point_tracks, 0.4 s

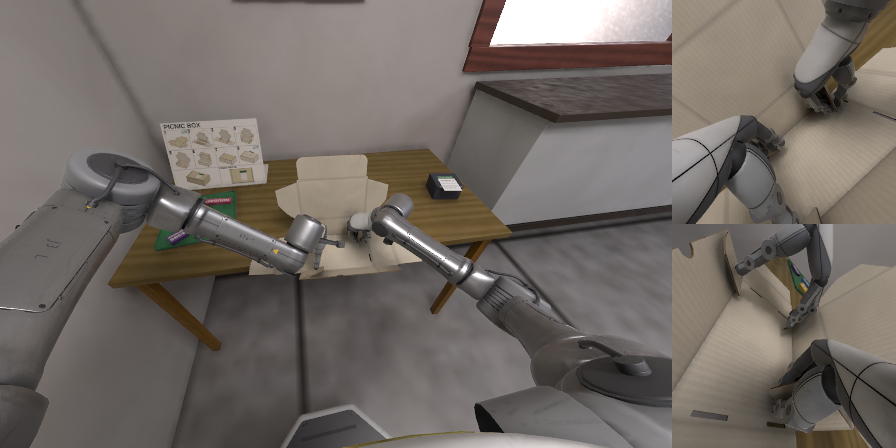R 85 55 839, 8 52 85, -96 -20 21, 0, tips 17 40 133, 23 55 133, 6 54 134, -11 55 130. L -52 91 758, 0 71 70, -5 70 -71, 104, tips 9 10 133, 25 -112 135, 6 -113 135, -11 -113 131. Base. Head -11 44. Camera 1444, 0 -72 -70
0: (358.1, 220.8, 0.737)
1: (360.4, 238.1, 0.837)
2: (355.2, 237.0, 0.841)
3: (0.017, 0.040, 0.133)
4: (0.023, 0.055, 0.133)
5: (0.006, 0.054, 0.134)
6: (-0.011, 0.055, 0.130)
10: (317.7, 224.8, 0.674)
11: (317.7, 265.1, 0.714)
12: (321.2, 236.3, 0.802)
13: (0.009, 0.010, 0.133)
14: (0.025, -0.112, 0.135)
15: (0.006, -0.113, 0.135)
16: (-0.011, -0.113, 0.131)
base: (0.000, 0.000, 0.000)
head: (-0.187, 0.773)

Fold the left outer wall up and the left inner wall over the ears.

0: (358.6, 224.2, 0.750)
1: (361.3, 241.1, 0.849)
2: (356.1, 240.0, 0.854)
3: (0.019, 0.057, 0.127)
4: (0.023, 0.048, 0.130)
5: (0.006, 0.053, 0.133)
10: (314.3, 215.9, 0.658)
11: (314.6, 257.7, 0.698)
12: (318.5, 229.1, 0.786)
13: (0.009, 0.011, 0.133)
14: (0.025, -0.113, 0.134)
15: (0.007, -0.113, 0.136)
